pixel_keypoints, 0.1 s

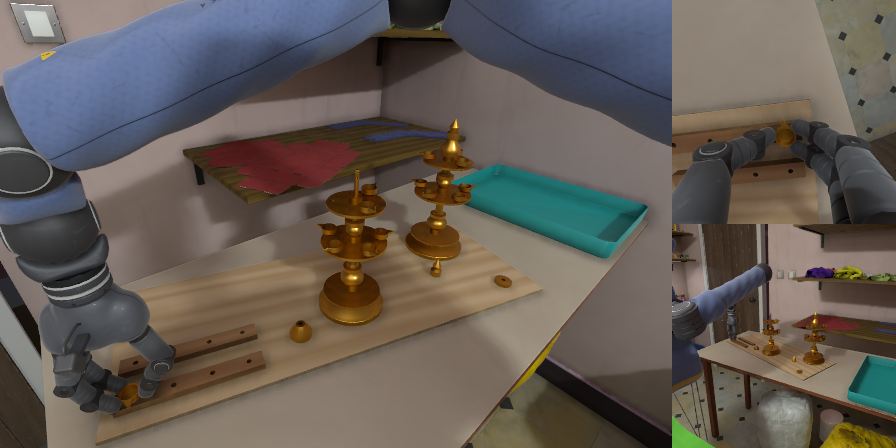R -291 230 467, -1 87 49, -98 9 -19, 18, tips 0 -22 177, 15 19 179, -15 19 179. Camera 478, 2 -87 -49

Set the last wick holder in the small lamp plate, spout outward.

R265650500301740496284744503t500506497i500496498m500497498
